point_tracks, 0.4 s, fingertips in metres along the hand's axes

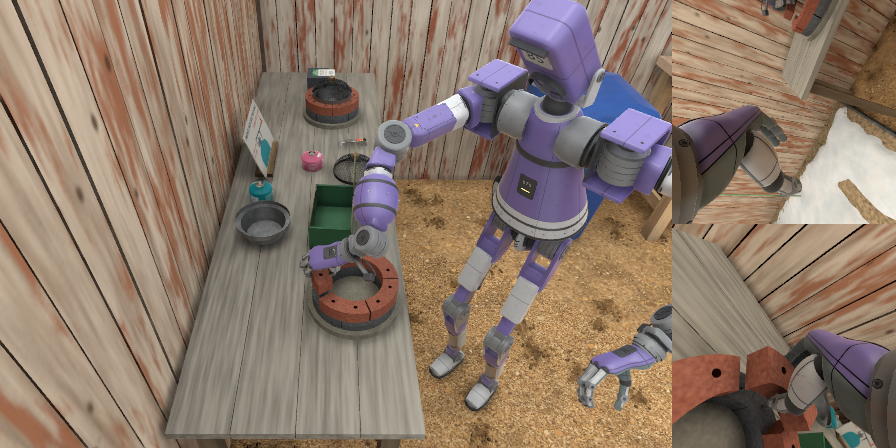R -48 137 1305, -18 44 88, -98 -6 -17, 39, tips 16 17 125, 22 71 125, 4 72 125, -12 71 121. L 575 383 1012, -19 98 9, 98 19 3, 62, tips 15 -9 125, 21 -85 126, 4 -85 126, -12 -86 122. Base. Camera 1109, 1 -74 -67
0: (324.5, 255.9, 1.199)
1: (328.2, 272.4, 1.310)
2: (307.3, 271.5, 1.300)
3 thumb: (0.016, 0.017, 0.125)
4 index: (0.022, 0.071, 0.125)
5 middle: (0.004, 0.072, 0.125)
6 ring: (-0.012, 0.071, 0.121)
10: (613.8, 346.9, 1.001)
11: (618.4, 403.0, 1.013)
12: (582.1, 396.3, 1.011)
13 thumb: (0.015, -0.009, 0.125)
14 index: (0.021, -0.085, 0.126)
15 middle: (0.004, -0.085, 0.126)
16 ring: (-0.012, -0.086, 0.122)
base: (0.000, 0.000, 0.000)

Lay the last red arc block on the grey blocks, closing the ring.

0: (323.1, 256.6, 1.199)
1: (325.3, 272.6, 1.309)
2: (309.5, 272.3, 1.302)
3 thumb: (0.016, 0.059, 0.110)
4 index: (0.020, 0.049, 0.118)
5 middle: (0.005, 0.057, 0.119)
6 ring: (-0.012, 0.065, 0.120)
10: (614.0, 346.7, 1.001)
11: (618.6, 402.9, 1.013)
12: (582.3, 396.2, 1.011)
13 thumb: (0.015, -0.008, 0.125)
16 ring: (-0.012, -0.087, 0.122)
